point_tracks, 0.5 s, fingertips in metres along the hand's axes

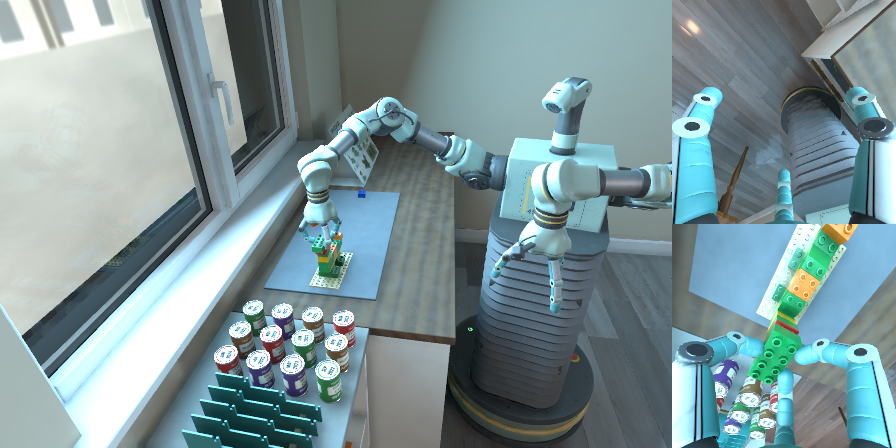R -34 57 1226, 9 85 52, 96 6 -27, 32, tips 0 -32 134, 16 12 130, -16 11 130. L 436 124 906, 7 86 51, -89 -17 41, 142, tips 0 82 147, 71 -41 147, -71 -41 147. Base. Camera 841, -7 -86 -51
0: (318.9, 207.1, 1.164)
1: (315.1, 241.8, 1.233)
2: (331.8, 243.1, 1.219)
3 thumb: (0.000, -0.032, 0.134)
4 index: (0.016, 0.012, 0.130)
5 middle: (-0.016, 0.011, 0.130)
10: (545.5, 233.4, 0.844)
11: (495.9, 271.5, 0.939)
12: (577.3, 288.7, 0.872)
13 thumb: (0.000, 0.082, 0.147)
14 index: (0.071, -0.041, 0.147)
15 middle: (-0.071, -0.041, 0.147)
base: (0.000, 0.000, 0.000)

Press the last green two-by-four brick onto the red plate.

0: (320.7, 208.6, 1.165)
1: (318.1, 243.4, 1.232)
2: (330.2, 244.5, 1.222)
3 thumb: (0.000, -0.024, 0.131)
4 index: (0.014, 0.005, 0.127)
5 middle: (-0.015, 0.005, 0.127)
10: (545.6, 233.5, 0.844)
11: (496.0, 271.5, 0.939)
12: (577.4, 288.8, 0.872)
